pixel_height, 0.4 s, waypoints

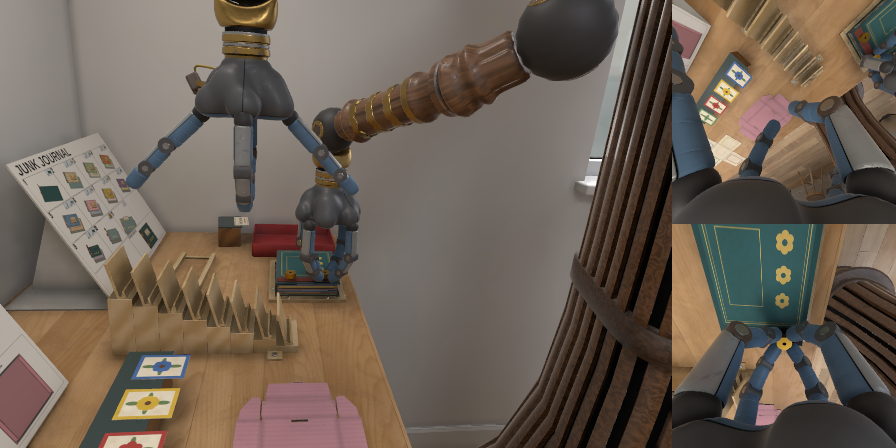R 0 377 864, 0 100 -1, 81 0 -59, 18, tips 0 -18 177, 19 -1 177, 0 19 178, -19 0 177. L -115 165 624, 0 100 0, -12 0 99, 24, tips 0 22 179, 146 0 157, 0 -21 178, -146 0 158. Base. Camera 434, 2 30 95, 100 -6 0

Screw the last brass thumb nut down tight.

R324269059500598499485t500507496i489503494m500487493r510499495 L245195269500500500501t500501500i500500500m500500500r499500500
